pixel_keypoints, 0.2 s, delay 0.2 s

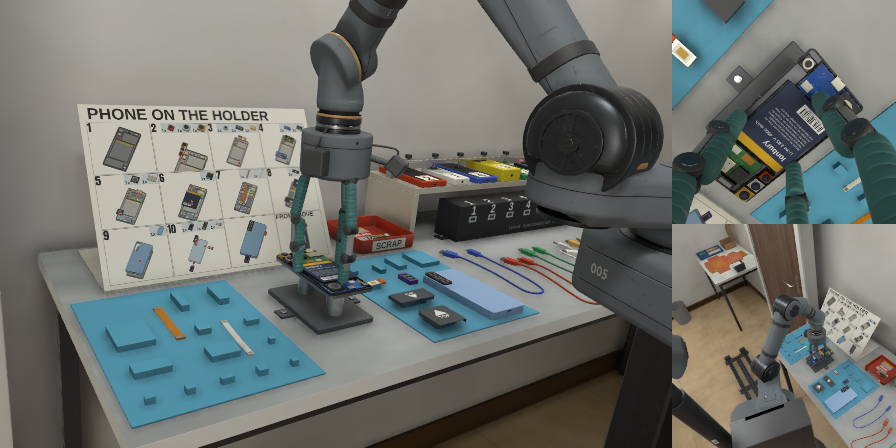R -13 61 863, -8 96 27, 55 27 -79, 70. Base. Camera 390, 10 -95 -30

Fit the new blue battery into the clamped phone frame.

R495445502470543510507580498 B500500500
